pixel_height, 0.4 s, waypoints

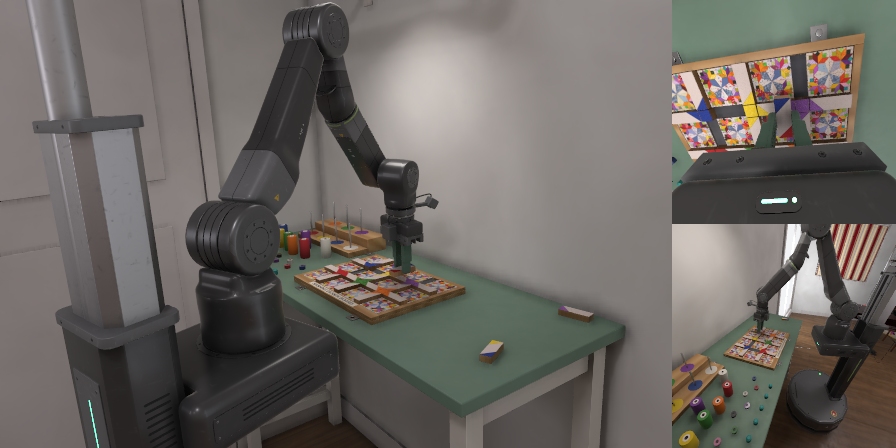R 135 416 1222, 1 100 9, 49 7 -87, 21. Base. Camera 478, -1 24 97, 100 6 0

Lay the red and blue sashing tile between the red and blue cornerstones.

R367258060503496500479 B500500500
